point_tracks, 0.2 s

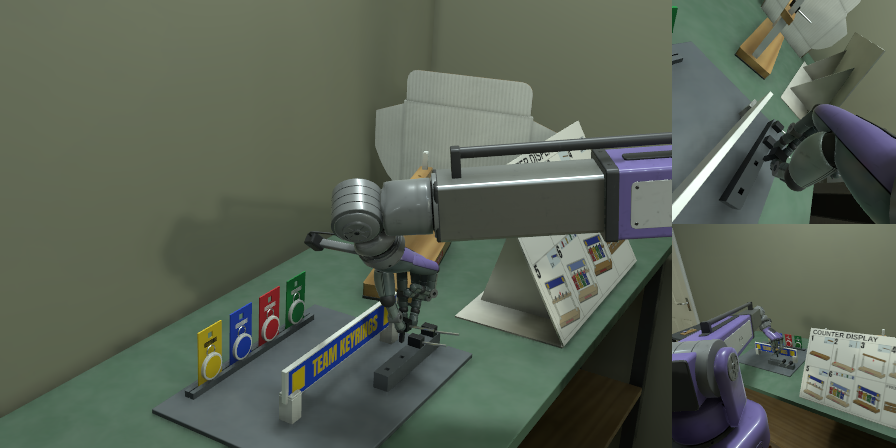R 100 140 1306, 13 95 27, 54 -30 79, 10, tips 15 35 122, 24 61 122, 7 59 123, -8 28 64, -17 31 57. Base. Camera 697, 2 -93 -36
0: (394.4, 241.0, 1.274)
1: (398.3, 322.5, 1.294)
2: (408.1, 314.7, 1.318)
3: (0.015, 0.035, 0.122)
4: (0.024, 0.061, 0.122)
5: (0.007, 0.059, 0.123)
6: (-0.008, 0.028, 0.064)
7: (-0.017, 0.031, 0.057)
base: (0.000, 0.000, 0.000)

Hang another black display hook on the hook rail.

0: (395.3, 213.7, 1.281)
1: (401.2, 293.9, 1.306)
2: (407.4, 289.0, 1.322)
3: (0.016, 0.044, 0.119)
4: (0.023, 0.058, 0.122)
5: (0.006, 0.055, 0.121)
6: (-0.008, 0.029, 0.063)
7: (-0.016, 0.031, 0.057)
